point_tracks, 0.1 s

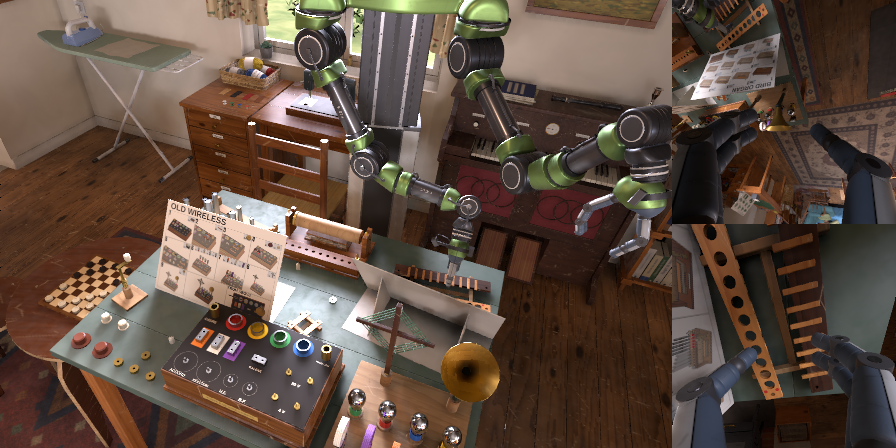R 373 164 1457, -2 76 65, 38 -60 71, 59, tips 0 -39 146, 12 38 146, -12 38 146. L 544 31 927, -35 75 56, 65 62 -43, 58, tips 0 38 145, 12 -37 147, -12 -37 147. Base. Camera 1133, 3 -77 -64
0: (457.5, 246.6, 1.380)
1: (447.8, 281.9, 1.429)
2: (452.6, 265.4, 1.486)
3: (0.000, -0.039, 0.146)
4: (0.012, 0.038, 0.146)
5: (-0.012, 0.038, 0.146)
10: (641.3, 191.9, 0.861)
11: (616.3, 250.3, 0.911)
12: (582.0, 226.1, 0.944)
13: (0.000, 0.038, 0.145)
14: (0.012, -0.037, 0.147)
15: (-0.012, -0.037, 0.147)
base: (0.000, 0.000, 0.000)

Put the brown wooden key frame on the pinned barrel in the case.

0: (458.2, 247.2, 1.379)
1: (448.4, 282.6, 1.429)
2: (453.2, 265.9, 1.485)
10: (642.7, 193.4, 0.860)
11: (617.5, 251.6, 0.911)
12: (583.1, 227.3, 0.944)
13: (0.000, 0.037, 0.145)
14: (0.012, -0.037, 0.146)
base: (-0.005, -0.010, 0.026)
